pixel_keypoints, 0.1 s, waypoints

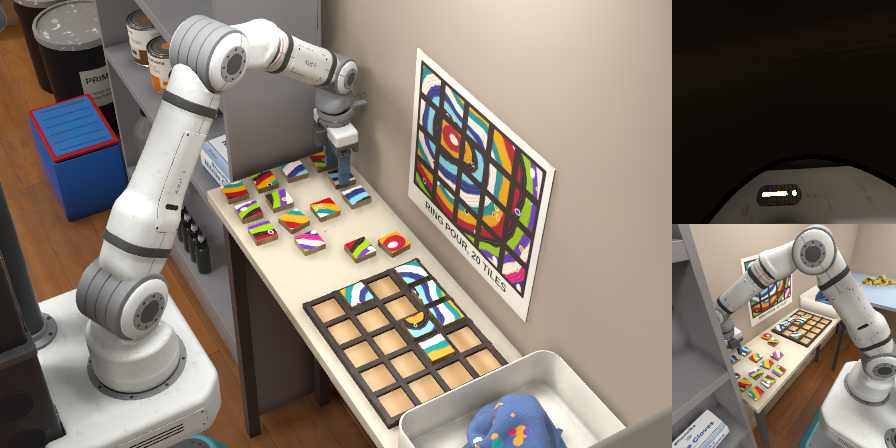R 2 -109 1928, 3 76 66, 41 59 -70, 56. Camera 2057, 0 -74 -68

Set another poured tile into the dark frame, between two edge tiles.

R498351504492409504508441505
